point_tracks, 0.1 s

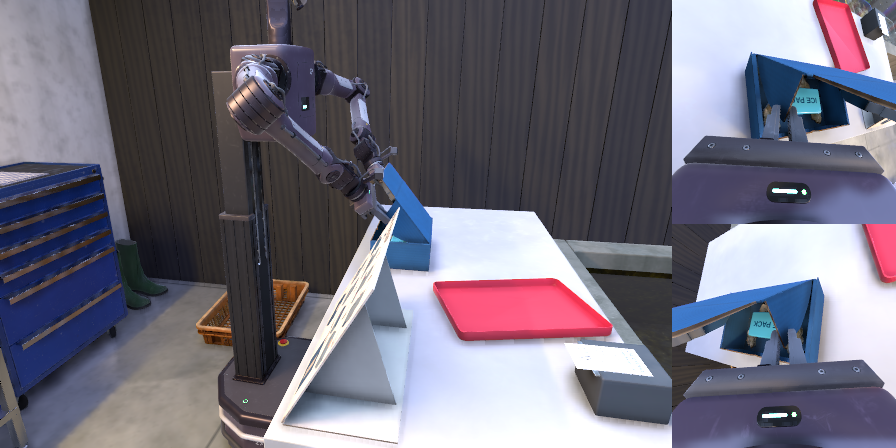R 146 -20 1281, 66 55 52, 0 68 -73, 11. L 198 -91 1498, 45 84 -32, -41 -13 -91, 11. Base. Camera 1342, -2 -95 -31
0: (358.8, 192.3, 1.219)
1: (383.8, 212.6, 1.292)
2: (384.8, 219.8, 1.270)
10: (375.9, 169.0, 1.537)
11: (391.2, 195.8, 1.484)
12: (393.8, 197.4, 1.513)
base: (0.000, 0.000, 0.000)

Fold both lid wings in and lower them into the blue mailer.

0: (351.8, 203.8, 1.232)
1: (380.6, 220.3, 1.300)
2: (382.1, 226.7, 1.278)
10: (370.0, 177.8, 1.553)
11: (388.3, 201.7, 1.495)
12: (391.3, 202.9, 1.520)
